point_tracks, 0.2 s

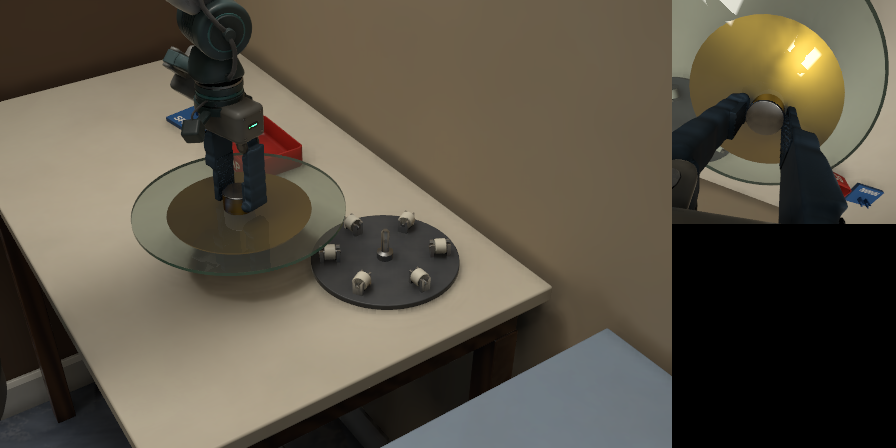R -153 -48 1219, 0 82 58, -76 -38 53, 43. Base. Camera 777, -2 -82 -58
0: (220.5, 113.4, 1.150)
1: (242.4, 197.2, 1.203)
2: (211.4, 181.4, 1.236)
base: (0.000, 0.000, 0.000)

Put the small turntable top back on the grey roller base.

0: (262.1, 109.9, 1.145)
1: (280.9, 193.0, 1.199)
2: (253.8, 180.1, 1.228)
